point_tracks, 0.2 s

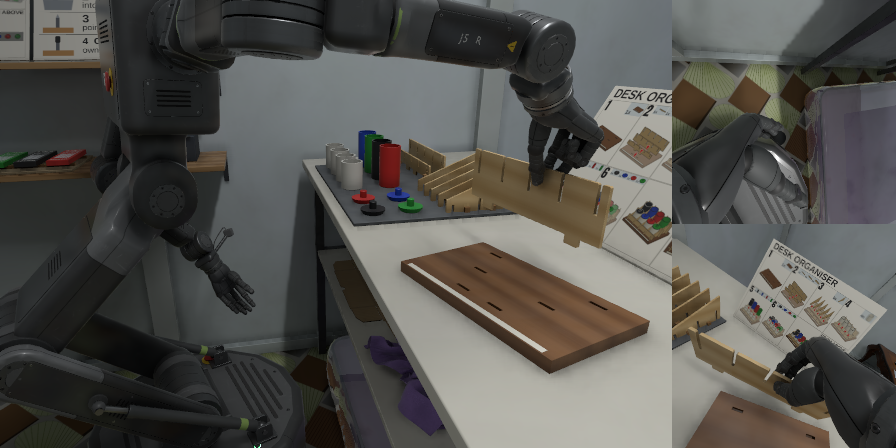R 311 -72 691, -3 83 56, 92 -19 34, 0, tips 16 38 124, 24 53 126, 5 52 125, -10 43 56, -22 42 51. L -255 222 1378, 78 59 -22, 15 -51 -85, 96, tips 15 12 123, 21 -106 124, 4 -106 125, -13 -107 122, -28 -104 102. Base. Camera 1091, -1 -94 -34
0: (568.0, 95.7, 0.624)
1: (537.9, 175.7, 0.687)
2: (548.2, 173.6, 0.694)
3: (0.016, 0.038, 0.124)
4: (0.024, 0.053, 0.126)
5: (0.005, 0.052, 0.125)
6: (-0.010, 0.043, 0.056)
7: (-0.022, 0.042, 0.051)
10: (220.5, 272.9, 1.404)
11: (249.5, 289.9, 1.329)
12: (249.8, 304.4, 1.427)
13: (0.015, 0.012, 0.123)
14: (0.021, -0.106, 0.124)
15: (0.004, -0.106, 0.125)
16: (-0.013, -0.107, 0.122)
17: (-0.028, -0.104, 0.102)
base: (0.000, 0.000, 0.000)

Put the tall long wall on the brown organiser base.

0: (592.7, 109.1, 0.568)
1: (557.1, 195.2, 0.630)
2: (567.8, 192.7, 0.637)
3: (0.018, 0.055, 0.118)
4: (0.022, 0.043, 0.122)
5: (0.005, 0.044, 0.121)
7: (-0.021, 0.042, 0.051)
10: (220.5, 272.9, 1.404)
11: (249.5, 290.0, 1.329)
12: (249.9, 304.5, 1.428)
